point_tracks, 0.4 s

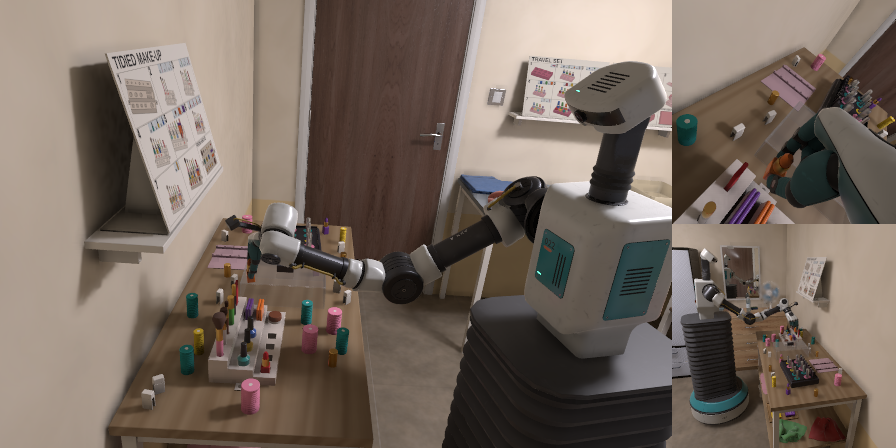R -219 119 1219, -27 89 38, -27 -45 85, 7, tips 16 31 125, 16 61 126, 7 45 63, -10 42 56, -22 42 51. Base. Camera 751, 8 -92 -39
0: (259.7, 228.1, 1.174)
1: (250.7, 271.8, 1.208)
2: (249.5, 266.2, 1.231)
3: (0.016, 0.031, 0.125)
4: (0.016, 0.061, 0.126)
5: (0.007, 0.045, 0.063)
6: (-0.010, 0.042, 0.056)
7: (-0.022, 0.042, 0.051)
base: (0.000, 0.000, 0.000)

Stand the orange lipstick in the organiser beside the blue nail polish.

0: (259.6, 228.1, 1.173)
1: (250.5, 271.1, 1.210)
2: (249.6, 267.0, 1.227)
3: (0.017, 0.042, 0.123)
4: (0.017, 0.050, 0.123)
base: (-0.008, 0.076, 0.040)
